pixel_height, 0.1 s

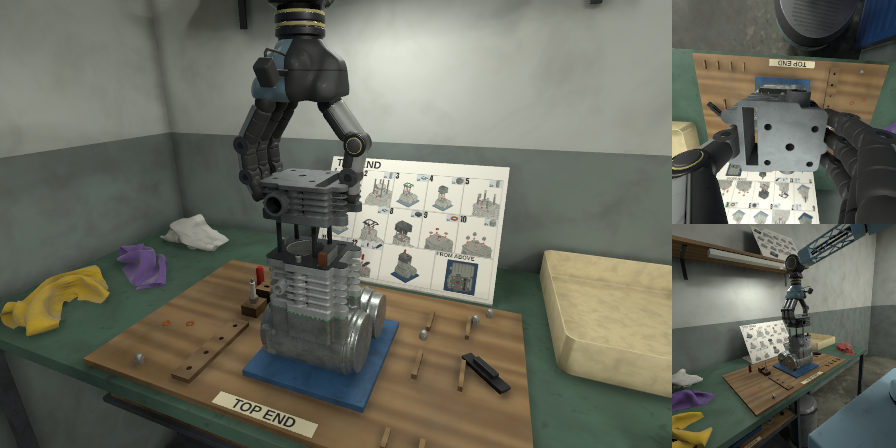R -42 125 501, 0 100 -1, -93 0 37, 101, tips 0 -64 176, 30 55 178, 0 60 178, -30 55 178. Base. Camera 442, 0 35 94, 100 1 0

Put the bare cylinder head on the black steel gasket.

R305183314500500500485t500534497i500482499m500476499r500481498 B500500500
